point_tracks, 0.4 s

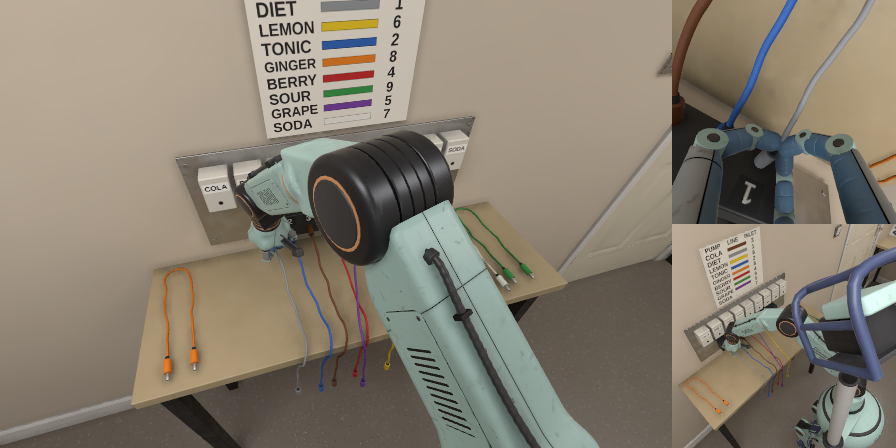R -160 64 804, -8 47 88, -93 27 -23, 0, tips 0 -12 133, 0 2 132, -9 5 132. Base. Camera 1515, 0 -72 -69
0: (267.5, 226.0, 0.699)
1: (276.5, 246.6, 0.806)
2: (268.9, 248.9, 0.802)
3: (0.000, -0.012, 0.133)
4: (0.000, 0.002, 0.132)
5: (-0.009, 0.005, 0.132)
base: (0.000, 0.000, 0.000)

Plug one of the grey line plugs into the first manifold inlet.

0: (267.8, 228.3, 0.701)
1: (278.6, 241.9, 0.816)
2: (264.2, 246.2, 0.808)
3: (0.000, 0.009, 0.116)
4: (-0.023, -0.013, 0.103)
5: (0.014, -0.008, 0.108)
